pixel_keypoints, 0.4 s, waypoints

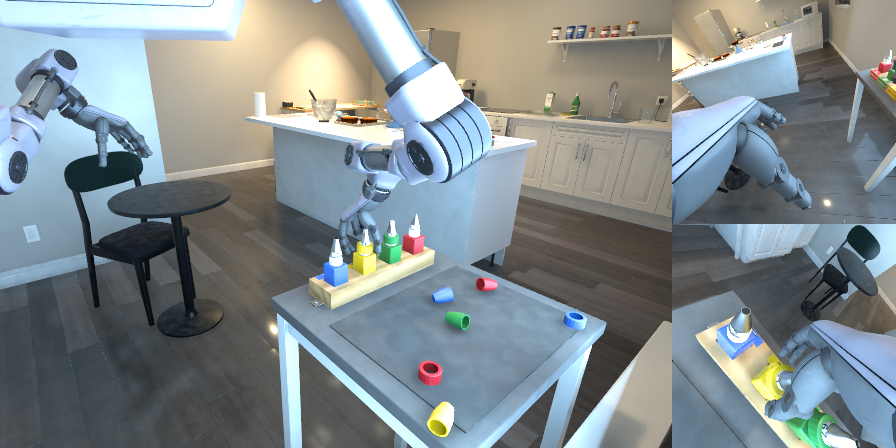R 63 59 944, 21 95 22, -79 3 61, 65, tips 12 4 124, 24 85 126, 5 85 126, -11 40 66, -27 38 59. L -525 -167 968, 29 93 23, -49 35 -80, 96, tips 15 12 123, 26 -105 124, 5 -106 125, -16 -106 122, -40 -102 103. Base. Camera 1347, 1 -93 -37

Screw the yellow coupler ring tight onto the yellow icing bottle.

R520462480543530519510536469t503505501i500500500m500499500r500500500l500500499 L270327500268406500311392501 B500500500
